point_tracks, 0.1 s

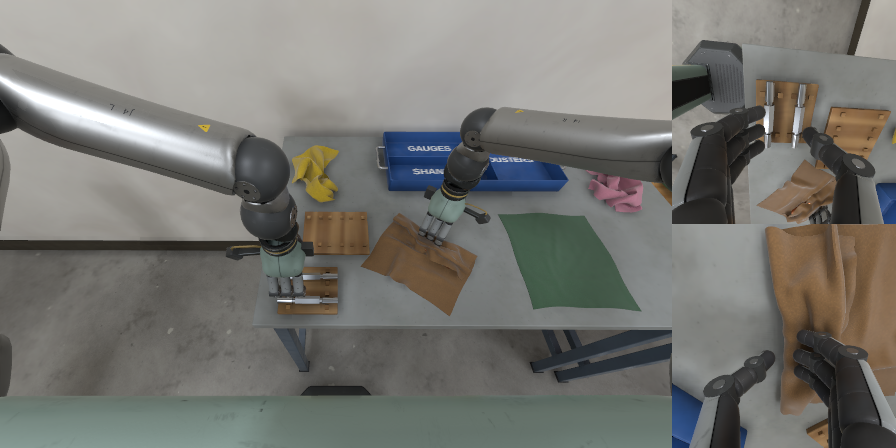R 265 17 766, -1 61 79, -56 65 -51, 20, tips 0 -20 145, 23 24 148, 0 18 146, -23 18 146. L -93 104 599, 0 52 86, -1 -86 52, 43, tips 0 31 145, 23 -30 147, 0 -30 147, -23 -30 147. Base. Head 0 54. Camera 668, 0 -58 -81
0: (448.5, 198.9, 0.671)
1: (436.7, 224.4, 0.776)
2: (430.9, 234.3, 0.756)
3: (0.000, -0.020, 0.145)
4: (0.023, 0.024, 0.148)
5: (0.000, 0.018, 0.146)
6: (-0.023, 0.018, 0.146)
10: (281.4, 247.3, 0.496)
11: (291.8, 259.0, 0.615)
12: (289.6, 287.5, 0.582)
13: (0.000, 0.031, 0.145)
14: (0.023, -0.030, 0.147)
15: (0.000, -0.030, 0.147)
16: (-0.023, -0.030, 0.147)
base: (0.000, 0.000, 0.000)
head: (-0.001, 0.949)

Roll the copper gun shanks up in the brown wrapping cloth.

0: (447.3, 201.9, 0.667)
1: (435.6, 226.9, 0.772)
2: (429.7, 237.0, 0.752)
3: (0.000, -0.020, 0.144)
4: (0.023, 0.027, 0.149)
10: (281.4, 247.2, 0.496)
11: (291.8, 258.8, 0.615)
12: (289.7, 287.4, 0.582)
head: (-0.003, 0.949)
